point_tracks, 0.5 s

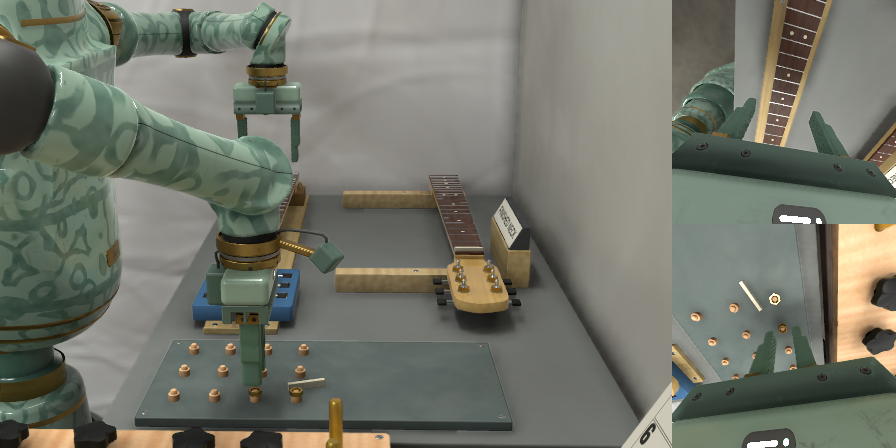R -89 155 966, 0 96 29, -3 29 -96, 24. L -114 -119 1531, 1 96 29, 100 0 -3, 75. Base. Camera 469, -1 -96 -29
0: (249.4, 261.1, 0.931)
1: (255.1, 356.8, 0.987)
2: (250.4, 374.9, 0.945)
10: (266.6, 83.4, 1.496)
11: (296.4, 153.4, 1.530)
12: (241.1, 153.4, 1.533)
base: (0.000, 0.000, 0.000)

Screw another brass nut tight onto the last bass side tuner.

0: (250.5, 271.5, 0.937)
1: (256.0, 366.3, 0.993)
2: (251.7, 384.6, 0.951)
10: (266.6, 83.4, 1.496)
11: (296.4, 153.4, 1.530)
12: (241.1, 153.5, 1.533)
